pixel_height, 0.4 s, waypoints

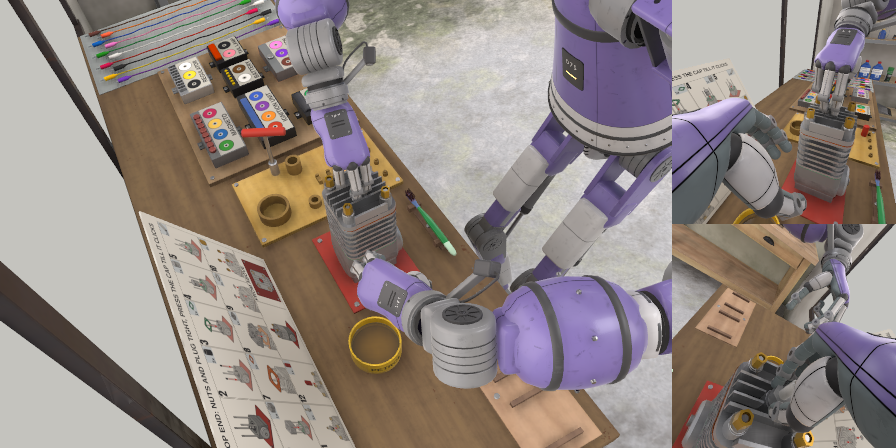R -41 673 577, 1 100 -4, 26 -4 -96, 14, tips 15 31 124, 24 59 125, 6 59 125, -10 40 61. L 14 677 406, 15 78 60, 91 13 -40, 49, tips 15 -15 124, 24 -78 126, 6 -79 125, -10 -41 66. Base. Camera 891, -9 80 59, 99 11 0

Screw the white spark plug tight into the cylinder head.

R355182218500558500486t504531487i497481492m499484492r500501496 L397272213500500500499t500501500m500500500r500500499 B500500500
